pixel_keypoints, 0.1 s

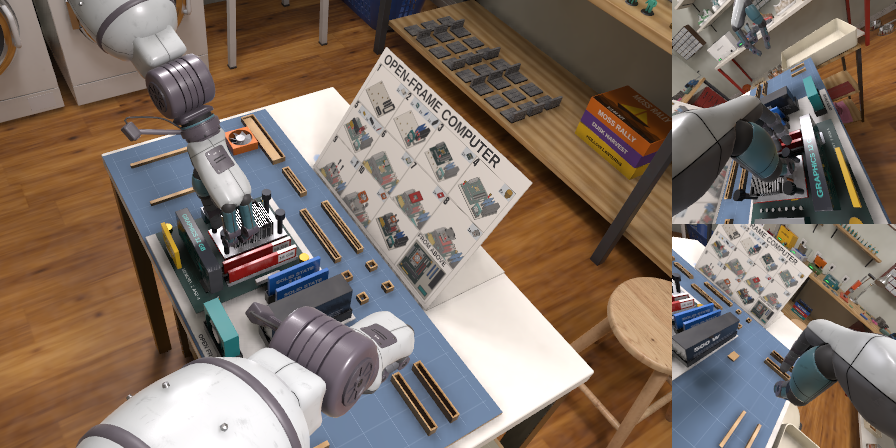R 39 208 817, -8 66 75, 73 -47 49, 8, tips 21 38 153, 23 79 155, 8 55 93. L -194 6 1067, -8 66 75, -71 -56 42, 25, tips 21 -35 154, 34 -80 155, 9 -80 154. Camera 926, 8 -66 -75

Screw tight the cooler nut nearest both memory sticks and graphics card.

R540660500522738501535722498t500500500i499500500m500500500 L384430500382494499396513501t500498500i500500500m500501500
